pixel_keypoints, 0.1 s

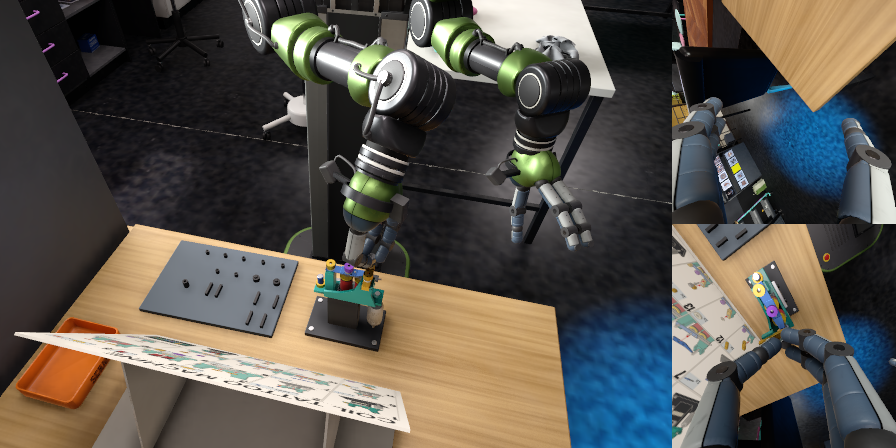R 49 43 625, 3 66 75, 61 -61 51, 1, tips 0 -12 145, 12 5 145, -12 8 147. L 339 21 713, 20 98 6, -21 -1 98, 126, tips 0 75 145, 12 -74 147, -12 -74 147. Base. Camera 1533, 1 -69 -72

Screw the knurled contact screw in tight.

R533450506527544507538541493t500506498i500497499m500492497 L694409500679515500740521500i500500500m500500500 B500500500
